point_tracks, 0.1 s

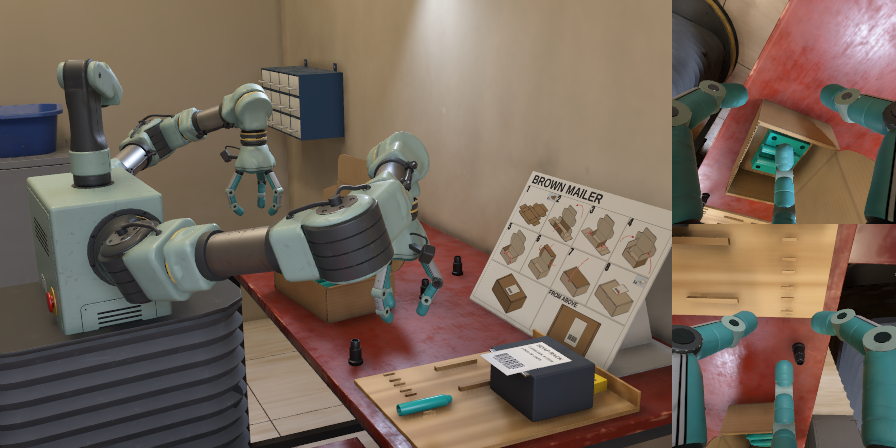R 103 134 1257, 3 96 27, -99 0 13, 52, tips 0 -34 147, 29 17 146, -30 17 147. L -180 -36 1804, 3 96 26, 10 -26 96, 67, tips 0 41 144, 36 -20 144, -36 -20 144. Base. Camera 604, -3 -96 -26
0: (398.0, 234.5, 1.224)
1: (421.5, 306.4, 1.252)
2: (376.7, 305.8, 1.261)
3: (0.000, -0.034, 0.147)
4: (0.029, 0.017, 0.146)
5: (-0.030, 0.017, 0.147)
10: (253.8, 155.8, 1.772)
11: (260.3, 202.7, 1.845)
12: (253.0, 212.0, 1.762)
13: (0.000, 0.041, 0.144)
14: (0.036, -0.020, 0.144)
15: (-0.036, -0.020, 0.144)
base: (0.000, 0.000, 0.000)

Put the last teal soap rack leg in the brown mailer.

0: (416.0, 252.1, 1.161)
1: (440.0, 328.1, 1.187)
2: (392.6, 326.5, 1.198)
5: (-0.030, 0.017, 0.146)
10: (253.8, 155.8, 1.772)
11: (260.3, 202.7, 1.845)
12: (253.1, 211.9, 1.762)
